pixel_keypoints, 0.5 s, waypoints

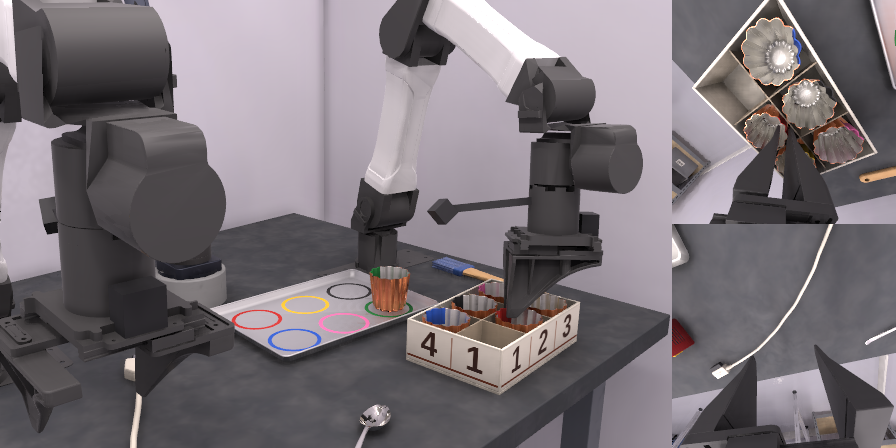R -176 124 532, -3 96 28, 75 -16 64, 75. L 206 97 872, -1 99 14, 4 -14 99, 12. Camera 386, 0 -96 -27

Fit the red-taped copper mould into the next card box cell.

R245519500 L675463503669610496672616509
